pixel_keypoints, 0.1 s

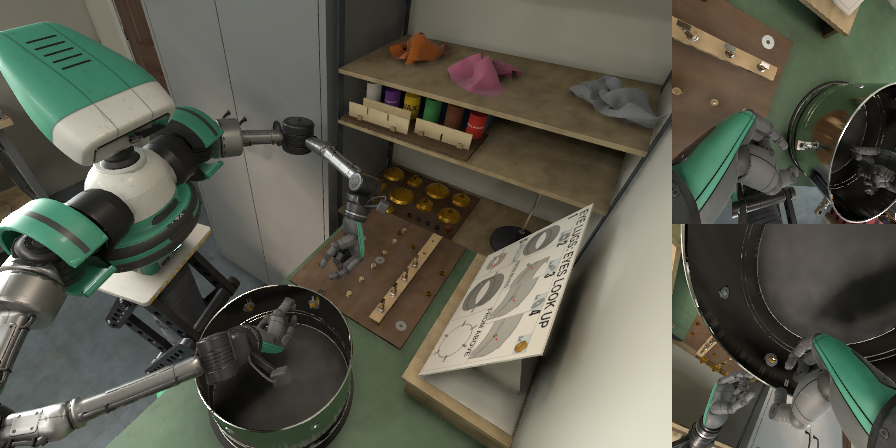R -86 179 777, 45 -59 67, 0 75 66, 16, tips 17 26 107, 17 69 108, 7 43 74, -10 40 66, -21 39 60. L -17 109 884, -75 63 -18, -50 -73 -47, 15, tips 15 -26 124, 15 -68 125, 6 -44 74, -10 -40 66, -22 -39 59. Base. Camera 833, 0 -73 -68

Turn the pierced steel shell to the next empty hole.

R419694462450613478455635476t499499500i500500500m500500500r500500500l500501499 L530513466488555495496566487t500500500i500500500m500500500r500500499l500500500 B500500500
